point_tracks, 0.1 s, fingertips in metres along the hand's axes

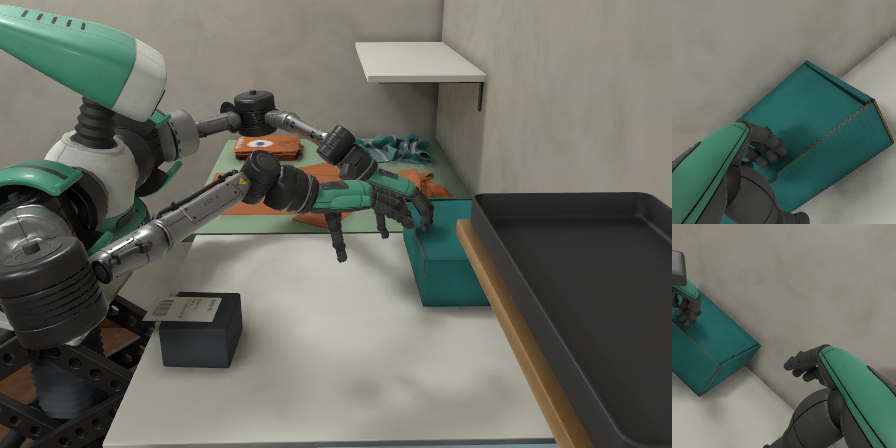R 57 19 1006, 44 75 49, 84 -53 5, 96, tips 15 -10 124, 21 104 125, 4 104 126, -13 105 122, -28 102 104. L 140 11 1277, 20 90 39, -98 17 10, 66, tips 15 -6 124, 21 -87 125, 4 -87 125, -12 -88 122, -28 -88 110. Base. Camera 1418, 0 -92 -40
0: (337.2, 175.9, 0.948)
1: (339.8, 254.2, 1.003)
2: (400.6, 215.7, 1.009)
3 thumb: (0.015, -0.010, 0.124)
4 index: (0.021, 0.104, 0.125)
5 middle: (0.004, 0.104, 0.126)
6 ring: (-0.013, 0.105, 0.122)
7 little: (-0.028, 0.102, 0.104)
10: (394.5, 173.3, 1.230)
11: (383.1, 231.7, 1.281)
12: (424.8, 224.6, 1.272)
13 thumb: (0.015, -0.006, 0.124)
14 index: (0.021, -0.087, 0.125)
15 middle: (0.004, -0.087, 0.125)
16 ring: (-0.012, -0.088, 0.122)
17 little: (-0.028, -0.088, 0.110)
base: (0.000, 0.000, 0.000)

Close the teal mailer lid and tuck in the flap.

0: (337.2, 175.9, 0.948)
1: (339.8, 254.2, 1.003)
2: (400.7, 215.7, 1.009)
3 thumb: (0.015, -0.011, 0.124)
4 index: (0.021, 0.104, 0.124)
7 little: (-0.028, 0.103, 0.104)
10: (390.2, 173.4, 1.231)
11: (378.9, 231.8, 1.281)
12: (420.1, 224.9, 1.273)
15 middle: (0.004, -0.085, 0.125)
17 little: (-0.028, -0.089, 0.109)
